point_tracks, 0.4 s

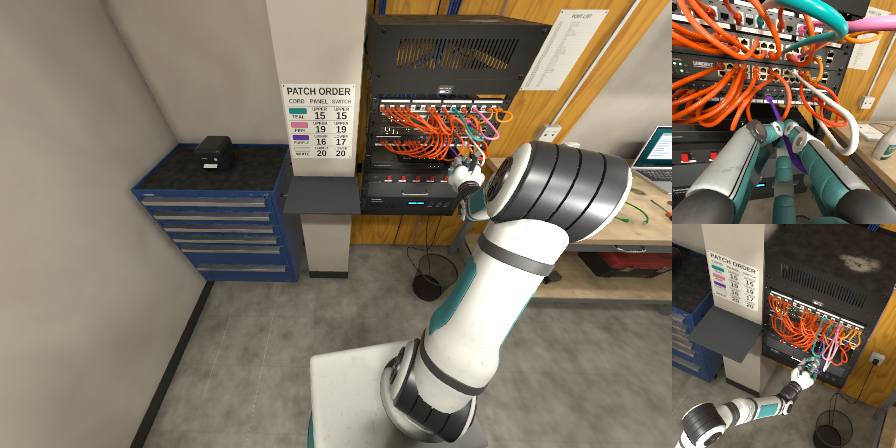R 449 -222 807, 21 -72 66, 67 60 45, 1, tips 0 -10 148, 9 -3 151, 6 6 151, -4 6 151, -8 -4 150. Base. Camera 1622, 0 -69 -73
0: (465.6, 181.2, 0.728)
1: (458.4, 159.2, 0.802)
2: (460.8, 163.4, 0.812)
3: (0.000, -0.010, 0.148)
4: (0.009, -0.003, 0.151)
5: (0.006, 0.006, 0.151)
6: (-0.004, 0.006, 0.151)
7: (-0.008, -0.004, 0.150)
base: (0.000, 0.000, 0.000)

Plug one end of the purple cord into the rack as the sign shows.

0: (464.3, 180.9, 0.729)
1: (454.1, 152.9, 0.791)
2: (463.4, 169.0, 0.826)
3: (0.000, 0.025, 0.119)
4: (-0.042, 0.014, 0.100)
5: (-0.026, -0.036, 0.100)
6: (0.027, -0.037, 0.100)
7: (0.038, 0.013, 0.101)
